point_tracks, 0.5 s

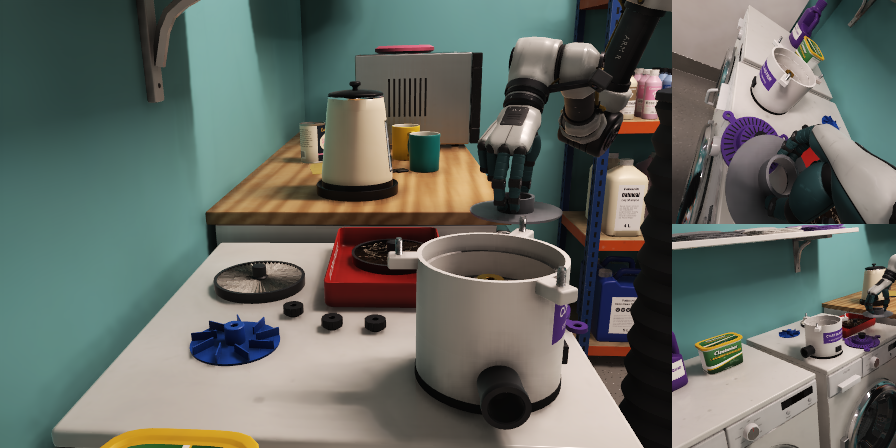R 271 -38 882, 3 96 28, -57 25 -78, 47, tips 15 16 124, 24 78 125, 6 78 125, -10 43 56, -22 42 51. Base. Camera 354, -3 -96 -28
0: (519.6, 117.0, 0.849)
1: (522.1, 193.0, 0.909)
2: (507.4, 202.4, 0.856)
3: (0.015, 0.016, 0.124)
4: (0.024, 0.078, 0.125)
5: (0.006, 0.078, 0.125)
6: (-0.010, 0.043, 0.056)
7: (-0.022, 0.042, 0.051)
base: (0.000, 0.000, 0.000)

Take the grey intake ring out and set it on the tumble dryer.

0: (488.8, 164.0, 0.946)
1: (492.4, 231.0, 0.999)
2: (478.8, 238.9, 0.960)
3: (0.016, 0.037, 0.120)
4: (0.023, 0.067, 0.124)
5: (0.006, 0.068, 0.122)
6: (-0.011, 0.042, 0.056)
7: (-0.021, 0.041, 0.052)
